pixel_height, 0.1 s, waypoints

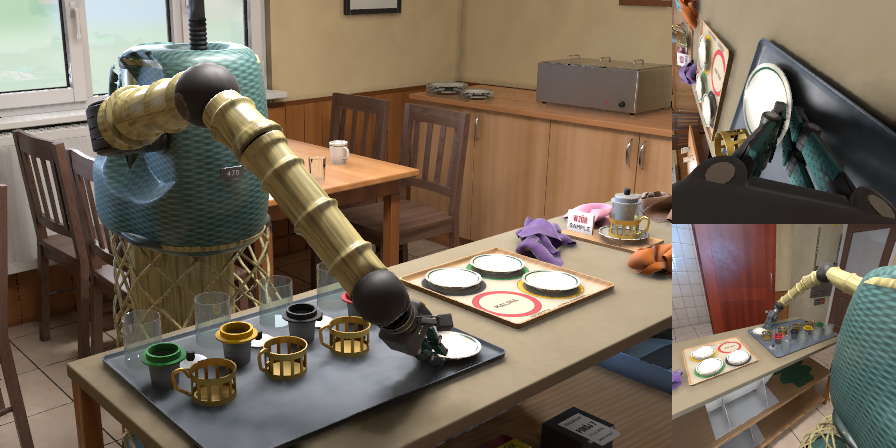R 164 638 1338, 43 69 59, -41 73 -55, 8. Base. Camera 669, 0 29 96, 100 1 0

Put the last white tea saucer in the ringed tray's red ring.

R429348036503500498492 B501500500
